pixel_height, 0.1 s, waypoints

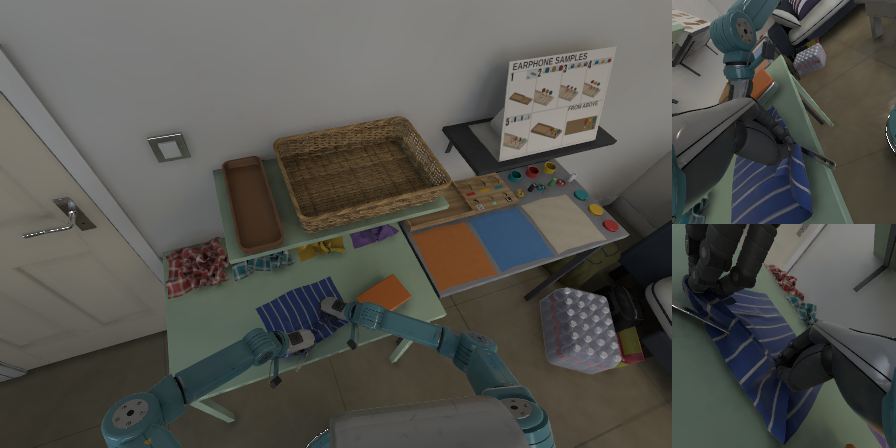R 36 1083 394, -14 99 10, -81 -17 55, 0, tips 14 48 120, 21 54 123, 5 53 122. L -36 1041 271, 3 100 2, -86 3 -52, 0, tips 14 -43 123, 20 -56 125, 3 -52 124. Base. Camera 1095, 5 81 58, 100 -6 0

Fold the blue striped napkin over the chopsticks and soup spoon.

R326314012500500499500t503511495i499488495m500497499 L302349054500499500500t504479491i500518492m501506497 B500500500
